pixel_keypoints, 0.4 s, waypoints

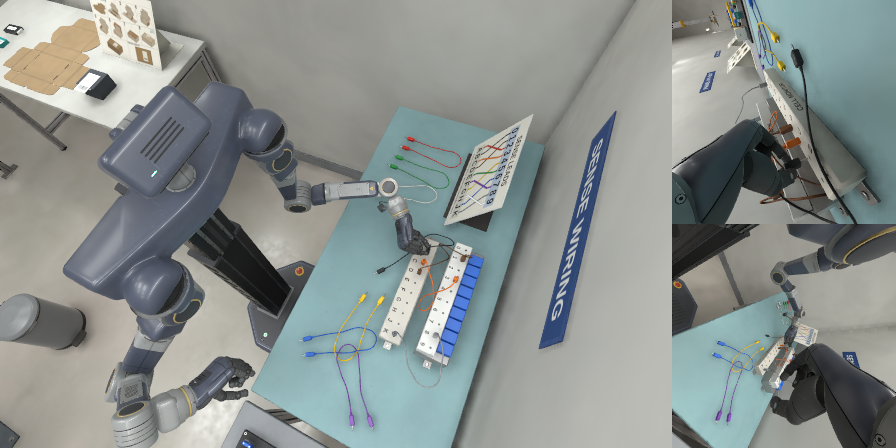R -203 359 831, 64 47 61, 27 -88 39, 14, tips 15 26 124, 15 68 125, 6 43 74, -10 40 66, -22 39 59. L 292 85 1197, 86 49 18, 42 -86 30, 3, tips 16 -32 124, 16 -55 126, 6 -45 63, -10 -43 56, -22 -42 51. Base. Camera 1222, -12 -43 -89

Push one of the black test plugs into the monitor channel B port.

R365717500407744502412725498t500500500i500500500m500500500r500500500l500500500 L558512507588536505587541508t501490497i502510497m500500500r500500500l501500500 B500500500
